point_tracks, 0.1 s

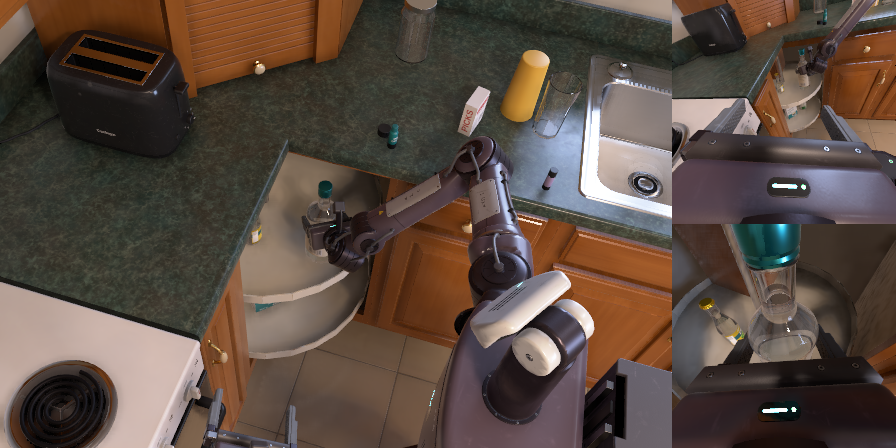R -33 -16 1639, -27 -40 88, 96 -19 21, 80. L -130 292 1059, -1 -58 82, 93 28 22, 110. Camera 1494, 6 -59 -80
0: (334.7, 236.9, 1.533)
1: (302.0, 220.5, 1.628)
2: (340.9, 213.0, 1.649)
10: (246.5, 472.0, 0.962)
11: (292.1, 414.6, 1.074)
12: (214.0, 396.4, 1.045)

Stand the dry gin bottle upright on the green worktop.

0: (331.4, 236.1, 1.484)
1: (295.7, 221.3, 1.573)
2: (330.6, 211.0, 1.598)
10: (246.8, 472.6, 0.961)
11: (292.3, 415.0, 1.074)
12: (214.2, 396.7, 1.045)
